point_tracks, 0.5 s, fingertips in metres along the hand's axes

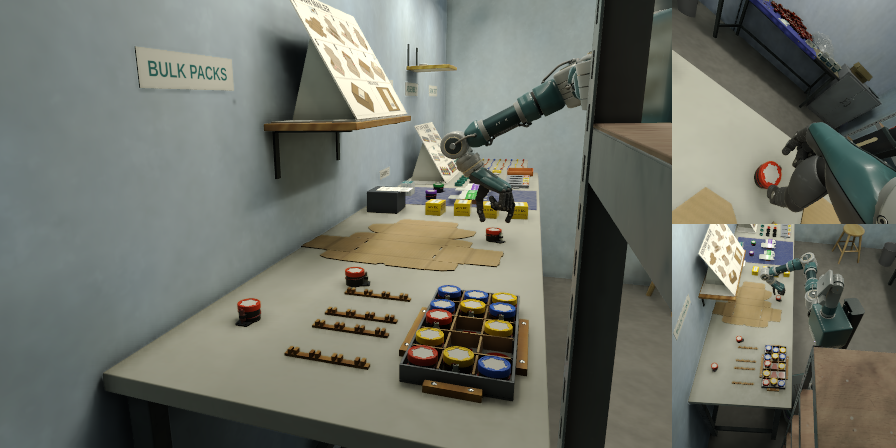R 424 -18 1320, 5 97 23, 93 4 -36, 31, tips 15 15 124, 15 79 126, 6 44 74, -10 40 66, -21 39 60. Base. Camera 367, -3 -97 -23
0: (495.6, 171.5, 1.292)
1: (484.3, 216.1, 1.329)
2: (504.5, 216.7, 1.310)
3 thumb: (0.015, 0.015, 0.124)
4 index: (0.015, 0.079, 0.126)
5 middle: (0.006, 0.044, 0.074)
6 ring: (-0.010, 0.040, 0.066)
7 little: (-0.021, 0.039, 0.060)
base: (0.000, 0.000, 0.000)

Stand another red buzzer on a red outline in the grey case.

0: (495.0, 174.1, 1.294)
1: (483.7, 218.6, 1.330)
2: (503.9, 219.3, 1.312)
3 thumb: (0.014, 0.015, 0.124)
5 middle: (0.006, 0.044, 0.073)
